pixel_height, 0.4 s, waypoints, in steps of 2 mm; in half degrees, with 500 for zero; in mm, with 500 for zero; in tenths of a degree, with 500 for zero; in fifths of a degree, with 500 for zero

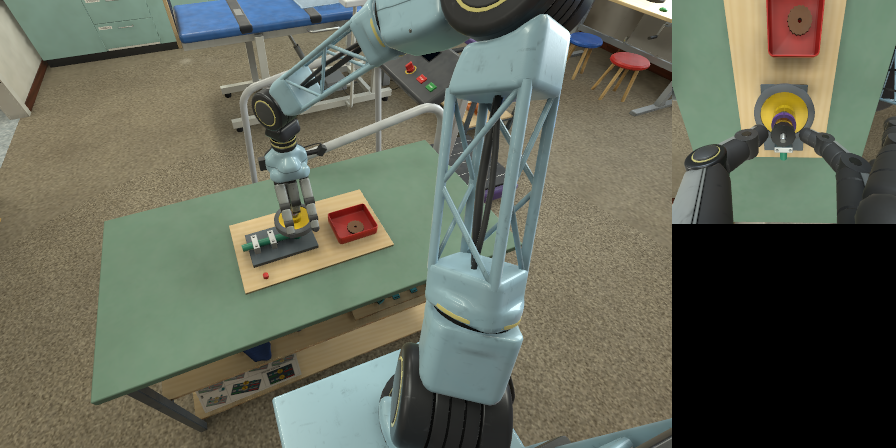R -120 642 627, -1 100 0, 32 1 -95, 41, tips 0 -33 176, 30 124 157, 0 31 178, -30 125 157. Base. Head -20 50. Camera 1630, 0 77 64, 100 0 0

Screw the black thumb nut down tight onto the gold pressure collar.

R291198493500454500500t500500500i500500500m500500500r500499501 B500500500 E500500
